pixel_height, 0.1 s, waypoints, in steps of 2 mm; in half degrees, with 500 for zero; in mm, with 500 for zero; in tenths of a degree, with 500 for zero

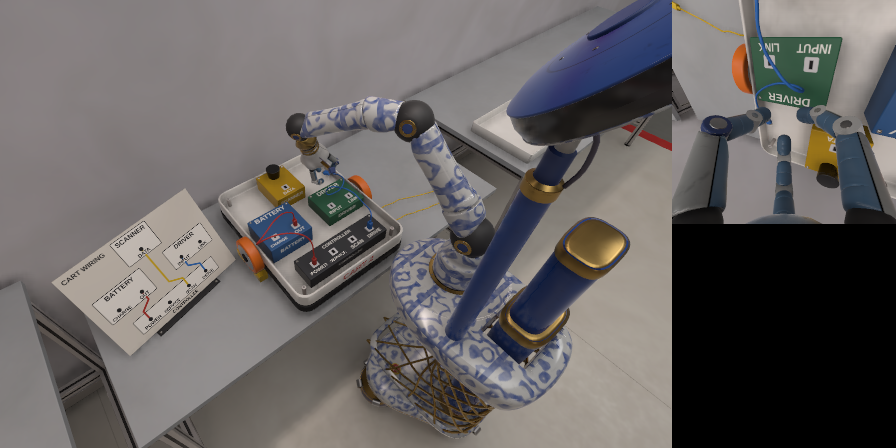R -36 847 937, 24 93 28, -95 29 -13, 35, tips 0 -26 147, 22 12 147, -22 13 147. Base. Camera 1824, 1 76 64, 100 -1 0

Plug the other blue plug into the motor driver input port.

R322166491491463498501t500499500i500500500m500500500 B500501500
